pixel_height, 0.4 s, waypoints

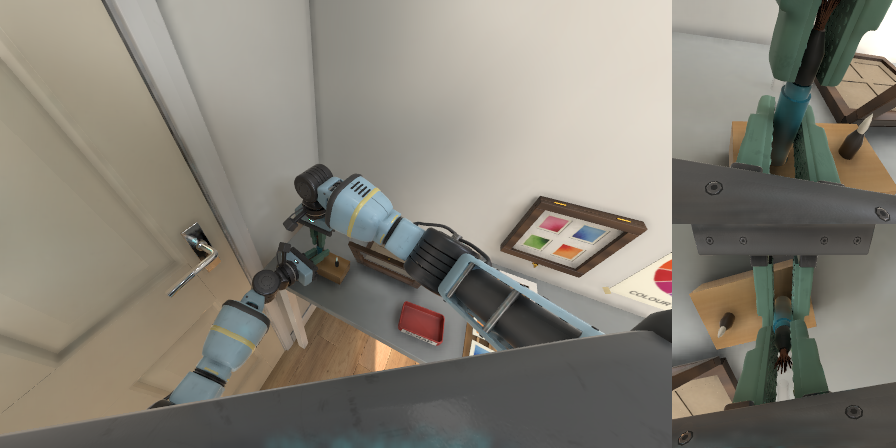R -51 507 434, -1 100 0, -86 -1 51, 12. L -42 564 443, 68 18 71, 72 -1 -69, 16. Base. Head -8 45. Camera 629, 0 71 71, 100 0 0

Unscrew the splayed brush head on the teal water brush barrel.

R318241122502394500496 L322250066501499500493 B500500500
